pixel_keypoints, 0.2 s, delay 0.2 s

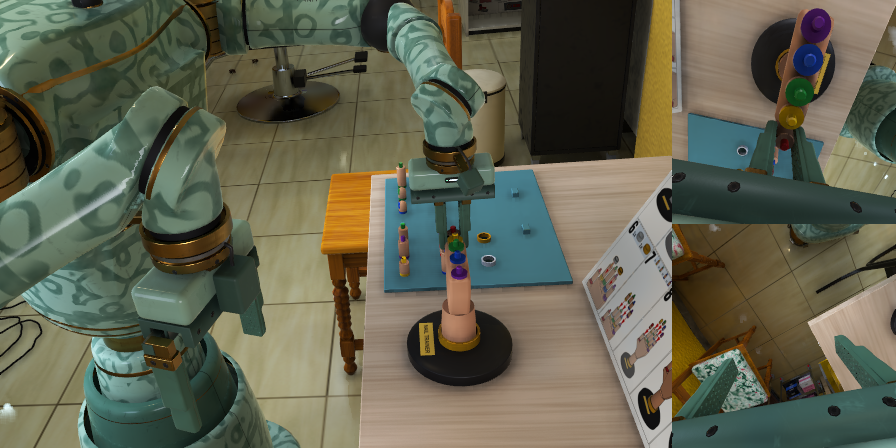R -99 124 622, 11 85 52, 36 -52 77, 110. L 166 20 1010, 12 85 51, -99 7 11, 17. Base. Camera 1463, -11 -85 -52

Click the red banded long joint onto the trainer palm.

R357541500 L612408500597522501635519499 B500500500
